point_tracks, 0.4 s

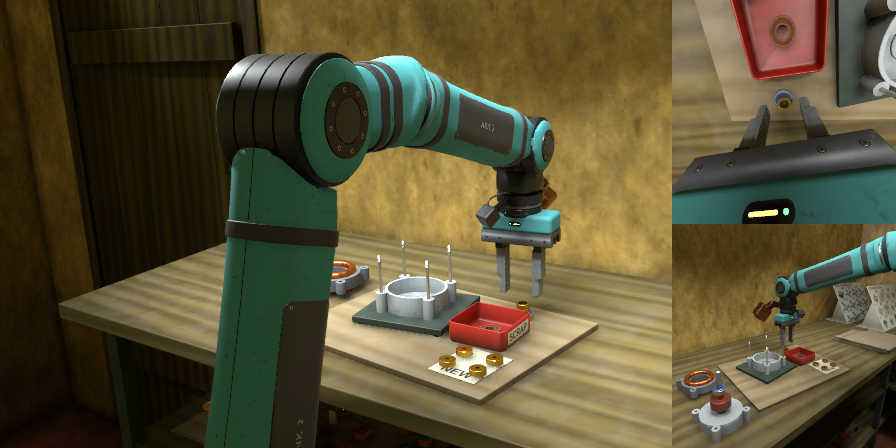R 290 97 1254, 7 96 26, -84 -9 54, 42. Camera 509, -7 -96 -26
0: (519.4, 210.5, 1.223)
1: (539.3, 287.3, 1.237)
2: (501.2, 282.2, 1.271)

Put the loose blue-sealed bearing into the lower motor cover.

0: (520.6, 213.9, 1.227)
1: (540.9, 290.0, 1.242)
2: (502.6, 285.1, 1.275)
